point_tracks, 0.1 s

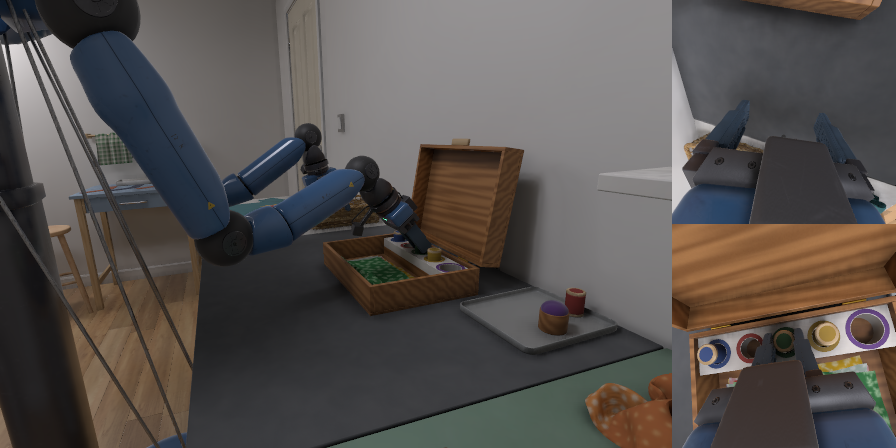R 197 45 880, 63 68 36, 30 22 -93, 29. L -15 -34 1098, 27 91 30, -91 34 -21, 94. Base. Camera 332, -4 -97 -24
0: (389.1, 206.5, 0.837)
1: (413.8, 239.7, 0.903)
2: (424.3, 245.2, 0.857)
10: (317.9, 172.1, 1.062)
11: (311.6, 218.0, 1.086)
12: (347.4, 204.9, 1.110)
base: (0.000, 0.000, 0.000)

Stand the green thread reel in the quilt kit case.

0: (388.8, 206.6, 0.838)
1: (412.3, 239.2, 0.909)
2: (425.3, 245.9, 0.853)
